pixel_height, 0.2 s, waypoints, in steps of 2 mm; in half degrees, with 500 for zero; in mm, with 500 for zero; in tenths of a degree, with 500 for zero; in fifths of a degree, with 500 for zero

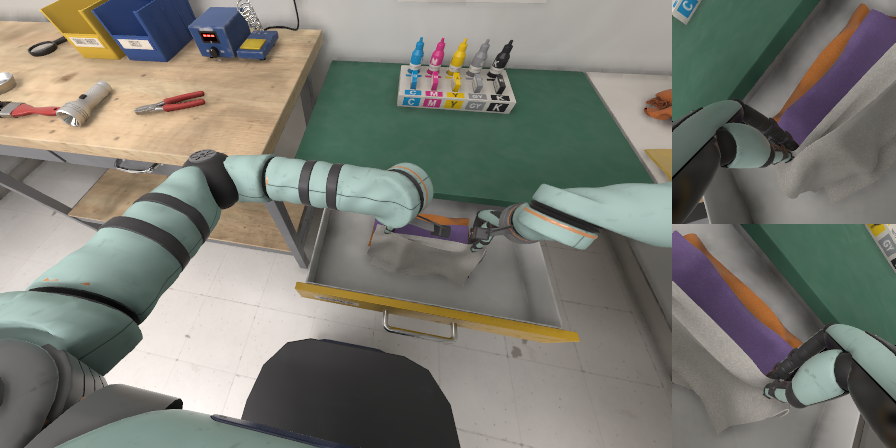R 276 452 200, -5 96 -26, 18 27 95, 0, tips 13 31 105, 18 41 105, 2 38 105. L 99 453 232, -7 96 -26, -23 -27 -93, 0, tips 9 -47 102, 19 -50 106, 4 -64 104. Base. Head 10 46. Camera 1243, -4 87 50, 100 4 0

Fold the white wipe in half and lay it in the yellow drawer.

R471241392504500500501t503529486i497481490m503492495 L387230391503500499500t507480488i498521490m500500500 B500500500
